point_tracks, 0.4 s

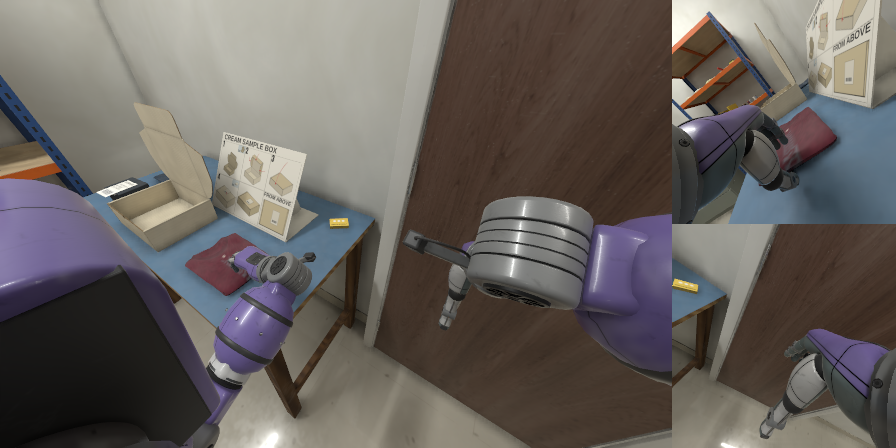R 198 116 371, 0 78 63, 60 -50 63, 96, tips 15 -12 123, 21 106 124, 4 106 125, -13 107 122. L -233 132 625, -36 55 75, 74 66 -12, 47, tips 15 -16 125, 21 -78 125, 4 -78 125, -12 -78 122. Base. Head 37 39. Camera 534, 0 -78 -63
0: (485.1, 239.9, 0.296)
1: (444.7, 320.1, 0.335)
2: (463.1, 270.8, 0.408)
3: (0.015, -0.012, 0.123)
4: (0.021, 0.106, 0.124)
5: (0.004, 0.106, 0.125)
6: (-0.013, 0.107, 0.122)
10: (255.8, 250.7, 0.535)
11: (260.0, 278.5, 0.621)
12: (243.4, 261.9, 0.630)
13: (0.015, -0.016, 0.125)
14: (0.021, -0.078, 0.125)
15: (0.004, -0.078, 0.125)
16: (-0.012, -0.078, 0.122)
base: (0.000, 0.000, 0.000)
head: (0.637, 0.676)

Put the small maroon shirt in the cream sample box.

0: (485.1, 239.9, 0.296)
1: (444.6, 320.1, 0.335)
2: (463.0, 270.7, 0.408)
10: (249.4, 248.9, 0.558)
11: (254.2, 276.0, 0.644)
12: (238.2, 260.2, 0.652)
14: (0.021, -0.078, 0.126)
15: (0.004, -0.078, 0.126)
16: (-0.012, -0.079, 0.122)
